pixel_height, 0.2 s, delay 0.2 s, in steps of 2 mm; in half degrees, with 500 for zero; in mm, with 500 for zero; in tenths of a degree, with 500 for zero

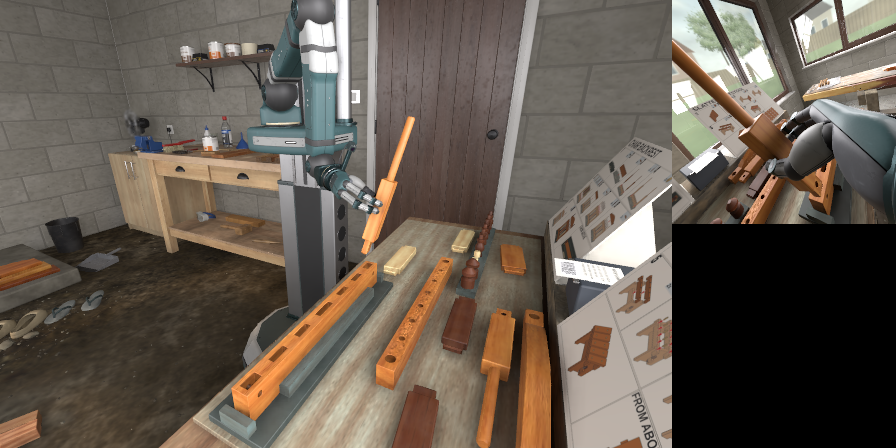R 89 207 690, 83 39 -40, -38 -12 -92, 35, tips 15 22 124, 22 71 125, 4 72 125. Base. Camera 1199, -1 34 94, 100 2 0

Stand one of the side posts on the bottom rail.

R364208493499513467485t504518496i499487497m500495498 B500500500
